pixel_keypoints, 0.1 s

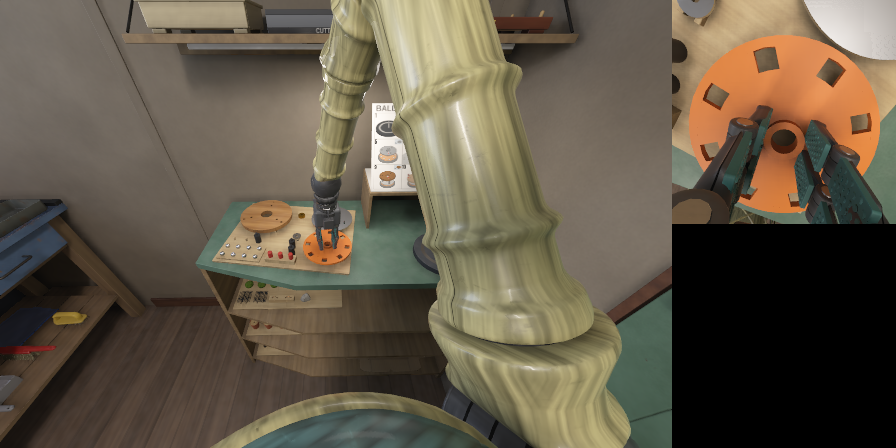R -30 60 807, -1 78 63, 99 -10 14, 33. Camera 614, 0 -78 -63

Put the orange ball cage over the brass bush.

R498477487495519491500519485
